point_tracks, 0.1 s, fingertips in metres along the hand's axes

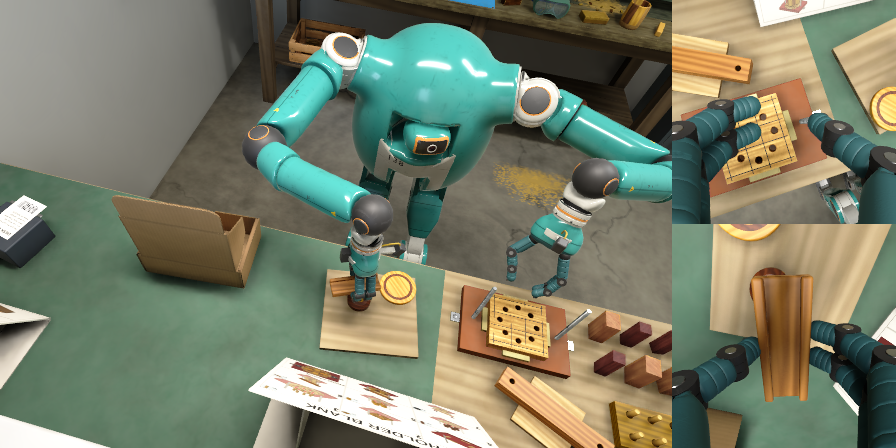R 45 126 940, -8 60 79, 21 79 -58, 34, tips 0 -25 145, 12 26 146, -12 25 146. L 380 116 872, -34 84 42, -83 -48 29, 36, tips 0 27 145, 12 -26 146, -12 -26 146. Base. Camera 962, 7 -60 -80
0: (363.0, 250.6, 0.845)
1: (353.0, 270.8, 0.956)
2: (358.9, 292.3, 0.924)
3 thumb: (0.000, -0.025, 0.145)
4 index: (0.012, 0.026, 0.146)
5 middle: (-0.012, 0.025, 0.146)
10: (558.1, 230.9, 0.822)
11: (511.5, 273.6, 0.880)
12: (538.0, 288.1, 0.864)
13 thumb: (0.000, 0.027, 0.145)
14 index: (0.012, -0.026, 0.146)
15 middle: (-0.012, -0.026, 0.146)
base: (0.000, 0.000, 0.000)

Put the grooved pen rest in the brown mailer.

0: (343.3, 232.7, 0.869)
1: (334.5, 257.2, 0.975)
2: (342.8, 270.9, 0.956)
3 thumb: (0.000, -0.011, 0.141)
4 index: (0.012, 0.015, 0.143)
5 middle: (-0.012, 0.013, 0.143)
10: (558.0, 230.6, 0.822)
11: (511.5, 273.4, 0.880)
12: (538.1, 287.9, 0.864)
15 middle: (-0.012, -0.025, 0.146)
